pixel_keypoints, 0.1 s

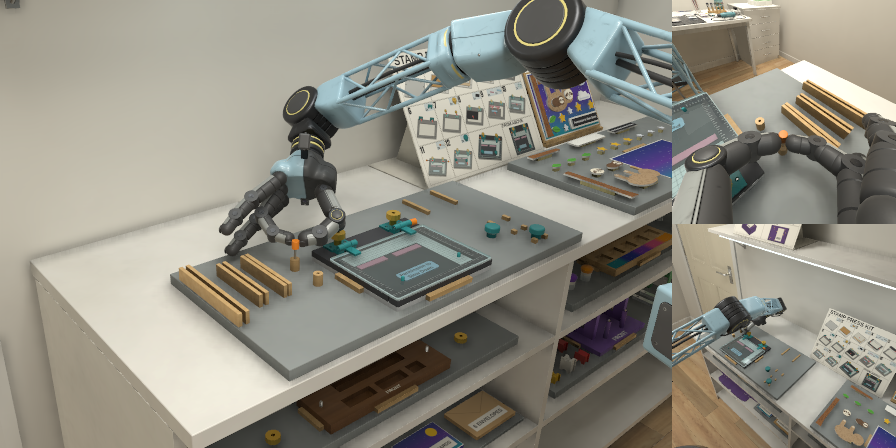R -66 29 1154, -8 82 -56, -100 -6 5, 4, tips 0 -16 158, 30 107 170, 0 12 160, -30 106 171. Base. Camera 1439, 3 -90 -43

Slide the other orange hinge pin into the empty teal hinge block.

R466438500464526500452525500t500505497i500492505m500491495r500494504 B500500500
